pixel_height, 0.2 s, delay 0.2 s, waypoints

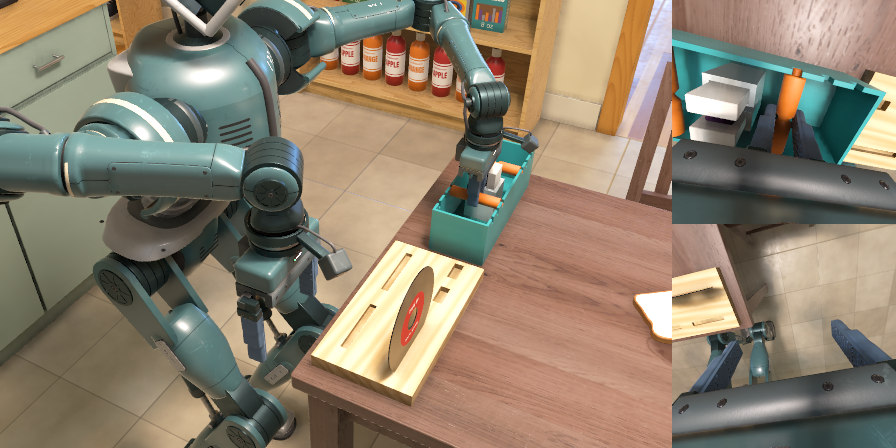R -68 630 612, 0 100 0, -46 0 -89, 110. L 264 835 1134, 0 100 0, -47 0 -88, 21. Base. Camera 929, -1 62 78, 100 1 0

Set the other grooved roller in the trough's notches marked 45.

R283316298 L474195094500501500512 B500500500
